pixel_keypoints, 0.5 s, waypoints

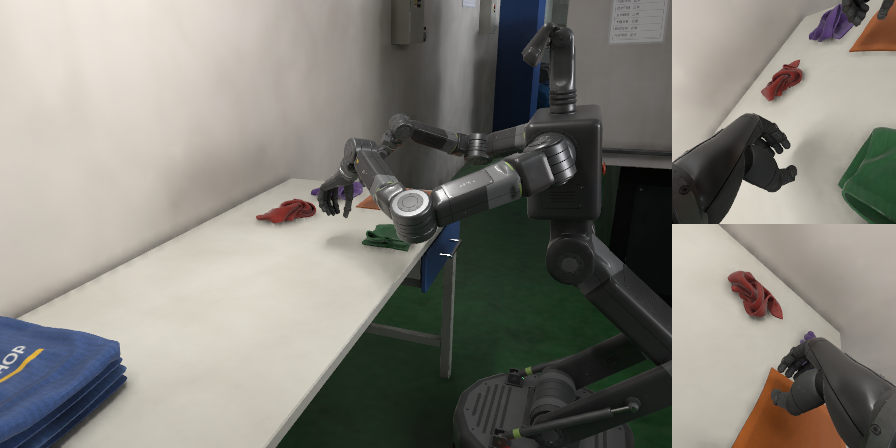R 119 -140 1917, 3 94 33, -91 -11 40, 26, tips 15 27 124, 21 68 125, 4 68 125, -12 68 121, -28 70 109. L 14 -36 1625, 3 94 33, 66 23 -71, 26, tips 15 -26 124, 21 -67 125, 4 -67 125, -12 -68 122, -28 -70 109. Base. Camera 1405, -3 -94 -33

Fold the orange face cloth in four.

R516398474522451476512449474t500500500i500500500m500500500r500500500l500500500 L486422530497481532480478525t500500500i500500500m500500500r500501500l500500500 B500500500
